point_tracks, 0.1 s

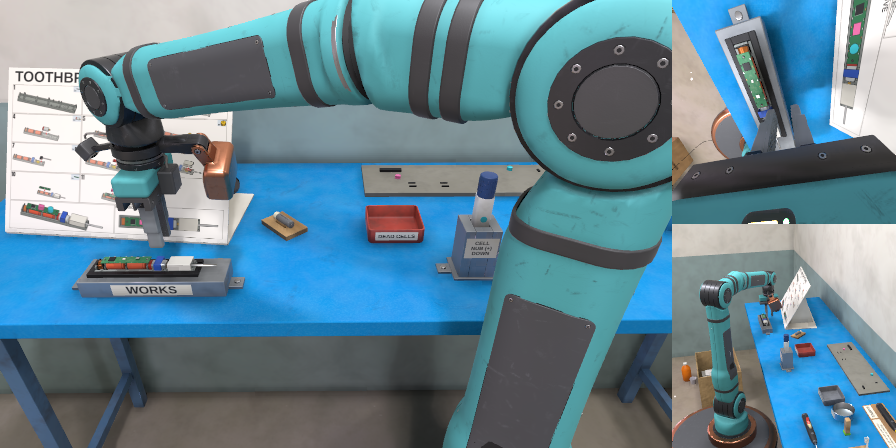R -272 16 706, 0 85 53, 1 -53 85, 21. Camera 460, 0 -85 -53
0: (141.2, 161.8, 0.642)
1: (153.9, 240.7, 0.688)
2: (162.7, 226.3, 0.723)

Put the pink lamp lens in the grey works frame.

0: (187.3, 150.7, 0.672)
1: (196.6, 226.9, 0.719)
2: (203.5, 213.5, 0.753)
